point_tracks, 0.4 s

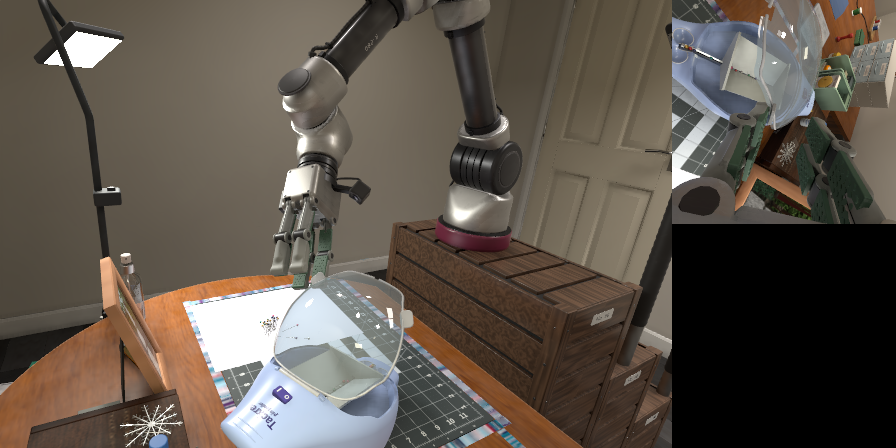R -47 61 535, -11 87 -48, -45 -48 -75, 40. Camera 440, 8 -94 -32
0: (312.4, 194.0, 0.593)
1: (311.1, 276.3, 0.557)
2: (288.1, 258.9, 0.512)

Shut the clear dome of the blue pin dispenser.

0: (317.3, 220.6, 0.632)
1: (313.8, 297.6, 0.581)
2: (298.6, 274.9, 0.535)
